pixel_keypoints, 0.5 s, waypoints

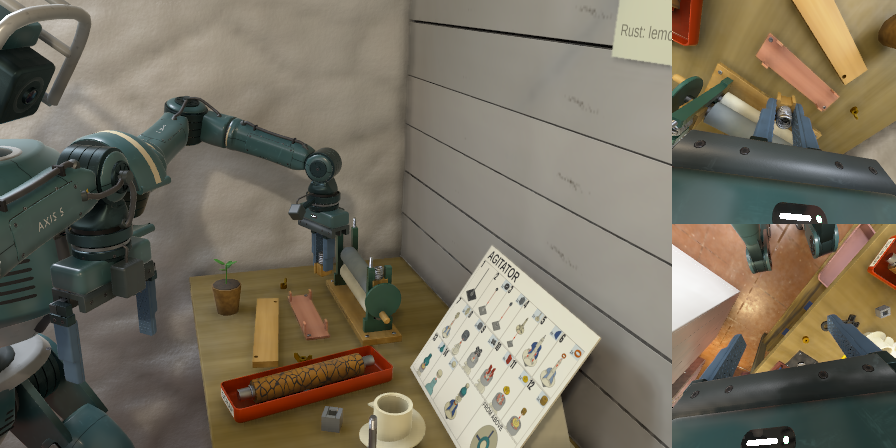R -261 144 784, -1 94 33, 42 -30 86, 110. L -27 80 1390, -1 94 33, -65 -26 72, 22. Base. Camera 675, 1 -94 -33

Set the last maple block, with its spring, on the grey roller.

R267539500 L511386587510462580513465590 B500500500
